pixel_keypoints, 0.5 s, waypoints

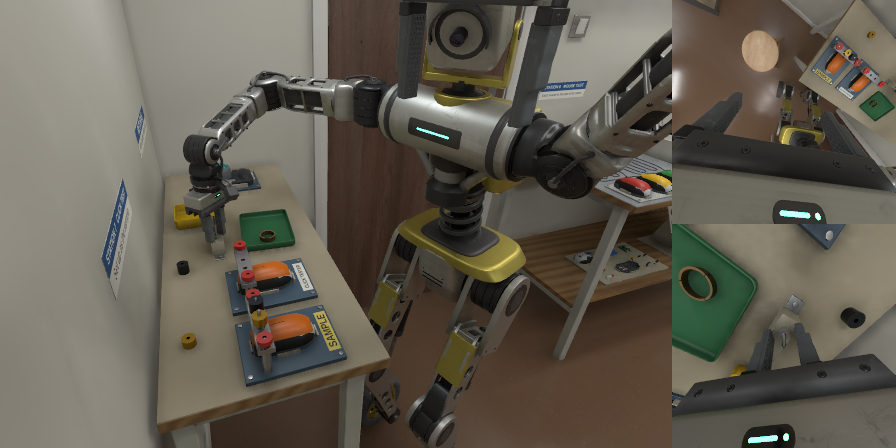R -288 22 951, -1 86 51, -43 45 -78, 30. L 110 -114 356, -2 86 51, -63 -40 66, 110. Base. Camera 555, 1 -86 -51

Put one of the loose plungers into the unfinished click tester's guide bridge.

R371438493383501485375510502 L648103501 B500500500
